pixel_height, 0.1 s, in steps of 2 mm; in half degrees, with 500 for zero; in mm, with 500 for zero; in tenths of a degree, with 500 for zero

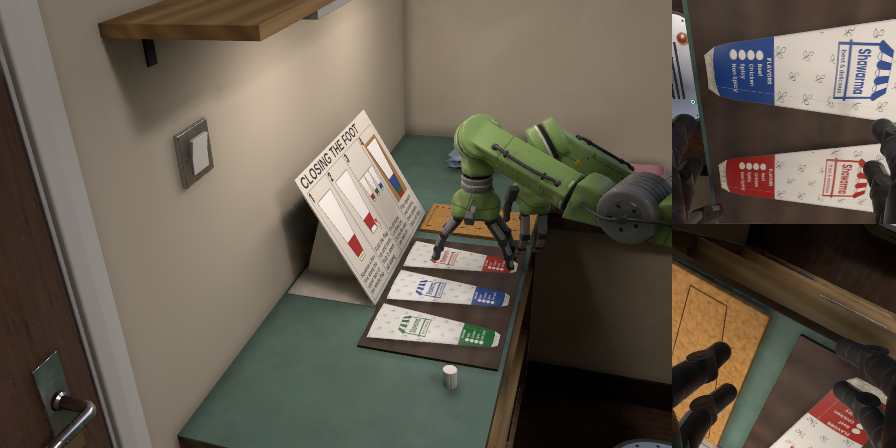R 357 738 1323, -7 95 31, 7 32 -94, 78, tips 18 -47 147, 18 47 147, -18 48 147, -18 -47 147. L 234 721 1207, 0 100 0, -94 0 35, 126, tips 19 74 147, 18 -74 147, -18 -74 146, -18 74 147. Base. Camera 1572, -3 46 89, 100 6 0

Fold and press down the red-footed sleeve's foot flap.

R531243413486519527501t500500500i500500500m500500500r500500500 L478243428500500500500t500501499i500500500m500500500r500500499 B500500500
